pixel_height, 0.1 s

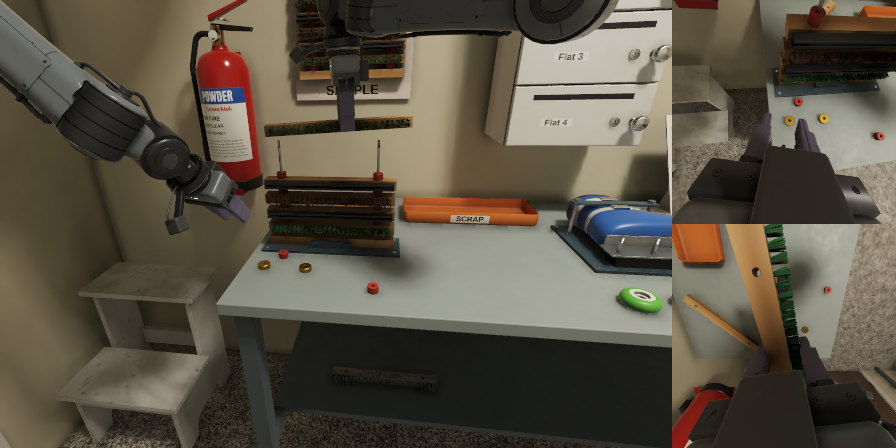R 18 105 724, 3 100 -2, 6 -2 -100, 44. L -209 258 636, 26 74 62, 92 0 -39, 36. Base. Camera 402, -1 41 91, 100 3 0

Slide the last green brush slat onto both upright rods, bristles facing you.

R335122295502518503485 L233212143500500500500
